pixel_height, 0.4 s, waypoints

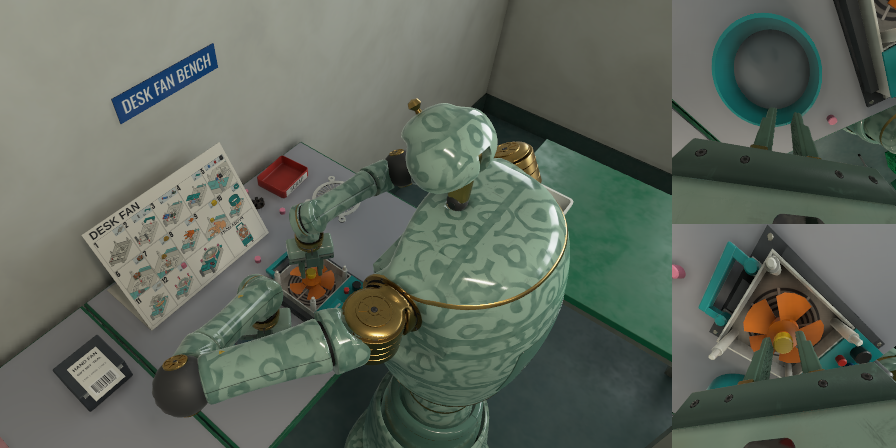R -65 1161 839, 0 100 0, 98 0 20, 33. L -155 1143 618, 0 100 0, 100 0 9, 22. Base. Camera 1231, 0 76 65, 100 0 0

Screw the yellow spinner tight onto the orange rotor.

R310270073500439500500 L268345088 B500500500
